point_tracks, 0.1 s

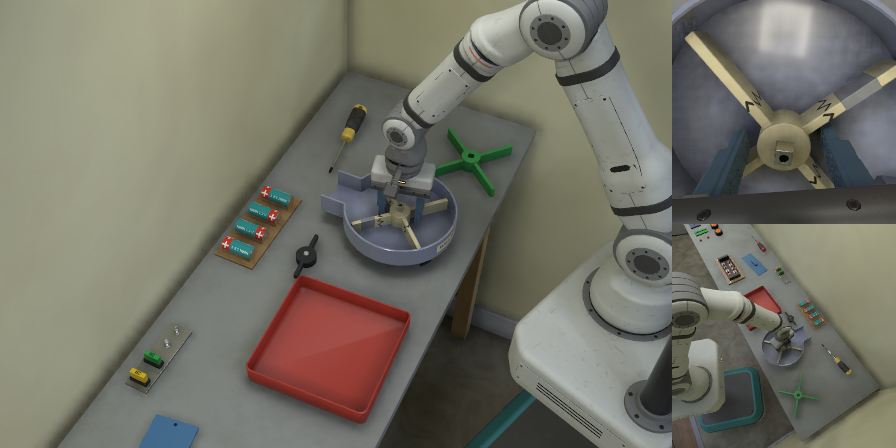R 122 -23 1622, 0 66 75, -97 -17 16, 58. Base. Camera 1268, 0 -66 -75
0: (402.7, 166.2, 1.532)
1: (419.4, 214.4, 1.616)
2: (379.1, 207.4, 1.628)
base: (0.000, 0.000, 0.000)

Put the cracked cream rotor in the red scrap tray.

0: (402.3, 167.4, 1.533)
1: (418.9, 215.5, 1.617)
2: (378.7, 208.5, 1.629)
base: (0.000, 0.000, 0.001)
